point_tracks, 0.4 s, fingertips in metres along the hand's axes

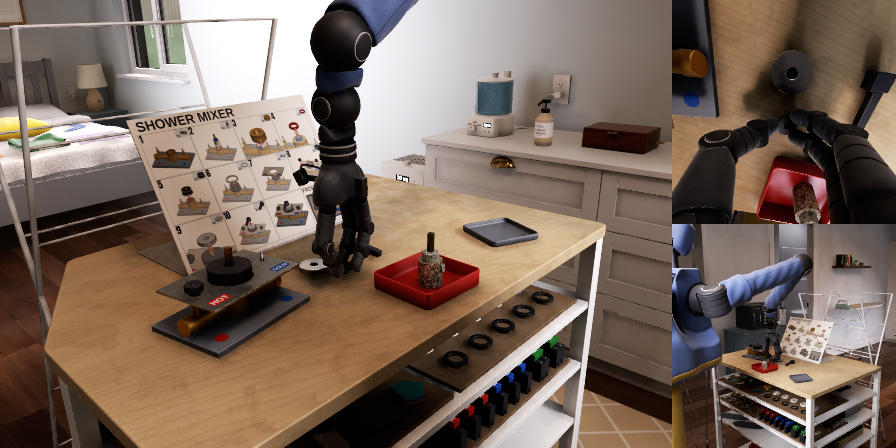R 12 63 984, 5 93 35, 56 -32 77, 12, tips 0 -18 176, 15 17 178, -15 17 178. Camera 420, -4 -94 -33
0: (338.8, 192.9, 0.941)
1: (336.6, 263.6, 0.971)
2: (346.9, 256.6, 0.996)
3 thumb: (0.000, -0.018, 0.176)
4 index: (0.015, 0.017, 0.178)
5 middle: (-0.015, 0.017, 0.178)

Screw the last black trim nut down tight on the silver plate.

0: (316.7, 167.1, 0.908)
1: (318.7, 240.0, 0.942)
2: (322.0, 235.4, 0.960)
3 thumb: (0.000, -0.007, 0.172)
4 index: (0.015, 0.010, 0.175)
5 middle: (-0.015, 0.007, 0.175)
